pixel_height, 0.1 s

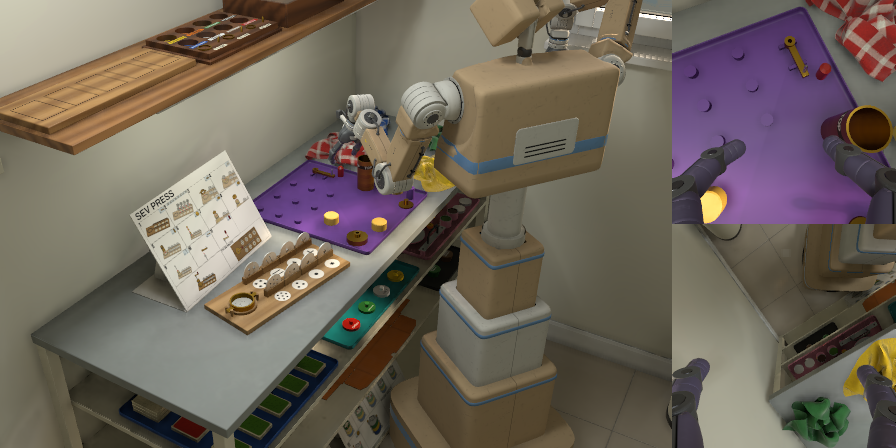R 702 958 2356, 0 100 0, -92 0 -39, 126, tips 0 -74 146, 0 74 147. L 20 1122 2206, -21 90 37, 80 -5 60, 68, tips 0 43 146, 0 -42 146. Base. Camera 1285, 0 53 85, 100 0 0

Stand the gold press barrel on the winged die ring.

R550089327500500500500 L356147171504514504499t500500500i500499500 B500500500
